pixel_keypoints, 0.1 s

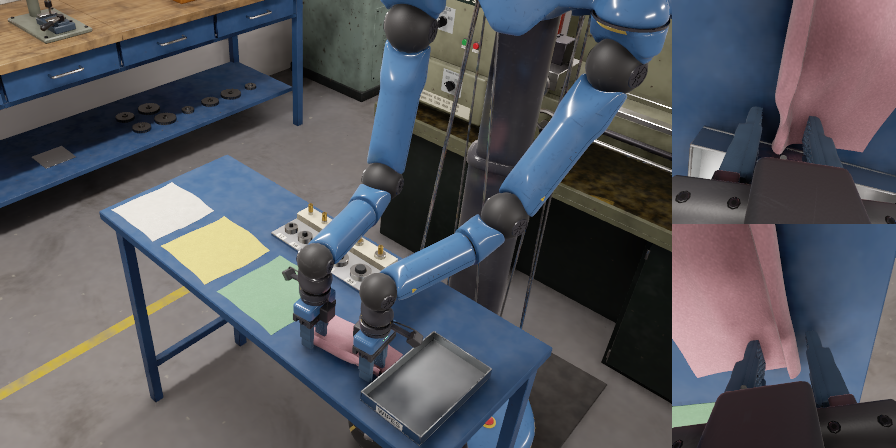R -49 256 1540, -3 80 60, -59 47 -65, 40. L 80 313 1465, -2 80 60, 59 -47 65, 40. Base. Camera 1141, 3 -80 -59

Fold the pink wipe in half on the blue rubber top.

R478608500483656498471674503 L538654499541703497529722502 B500500500
